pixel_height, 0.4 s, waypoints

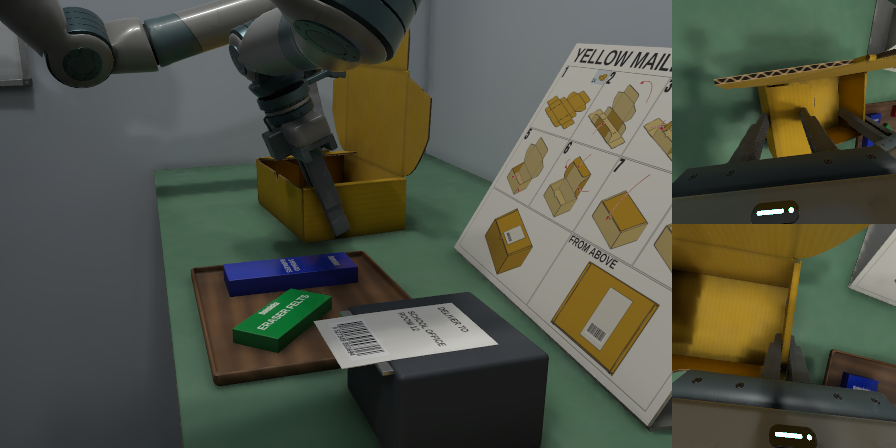R -1 267 899, 34 93 14, 38 0 -93, 9. L -37 203 1117, 22 92 -33, 36 -40 -85, 56. Base. Camera 290, 0 29 96, 100 1 0

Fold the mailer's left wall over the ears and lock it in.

R336222024500501500499 L300166062539496499496 B499500500
